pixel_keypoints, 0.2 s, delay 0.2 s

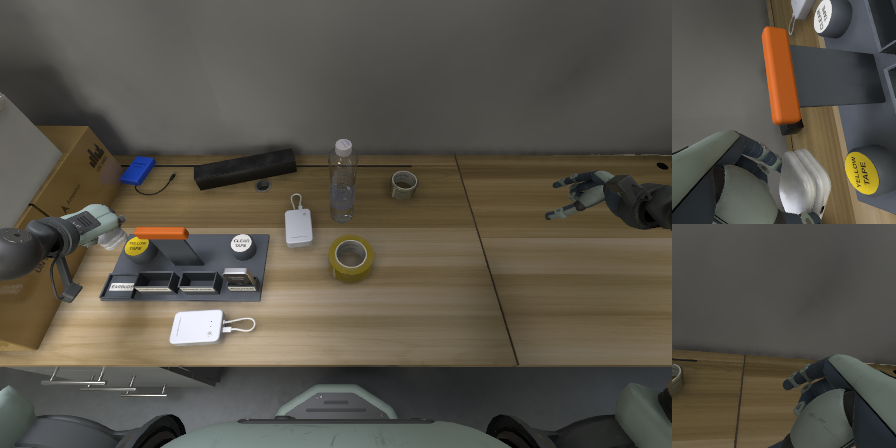R 402 -46 560, -50 22 84, 50 -71 49, 48, tips 12 -2 105, 12 81 105, 5 37 62, -9 34 55. L -458 15 613, -46 17 87, -60 66 -45, 27, tips 13 -12 104, 13 -66 105, 5 -38 53, -8 -35 47. Base. Head 0 56. Camera 1423, 0 -56 -83

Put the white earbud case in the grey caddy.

R805427500714478503720444498t500500500i500500500m500499499r500500500 L266515540263547522275528514t501488498i501513498m500500500r500500500 B500500500 E500499
